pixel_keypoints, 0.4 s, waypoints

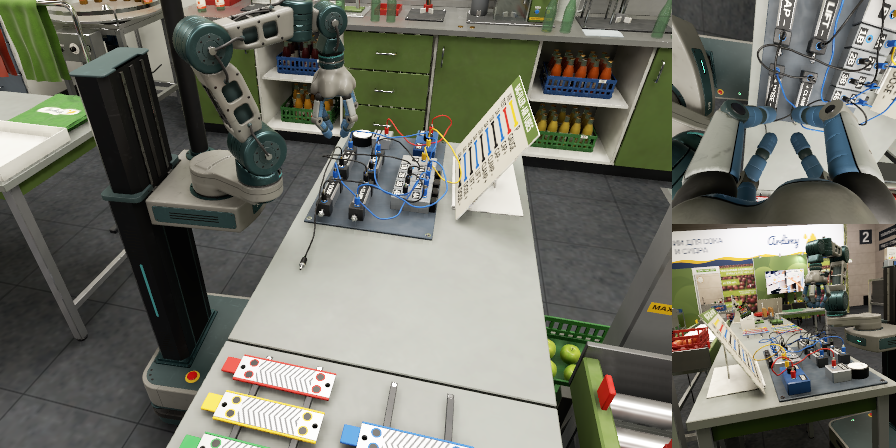R 1 -244 1195, 7 81 59, 67 40 -62, 35, tips 0 -27 157, 27 0 157, 0 27 157, -27 0 157. Base. Camera 1584, -1 -81 -59

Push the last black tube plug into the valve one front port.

R483296474489363474494374456t500500499i500500500m500500500r500500500 B501500500
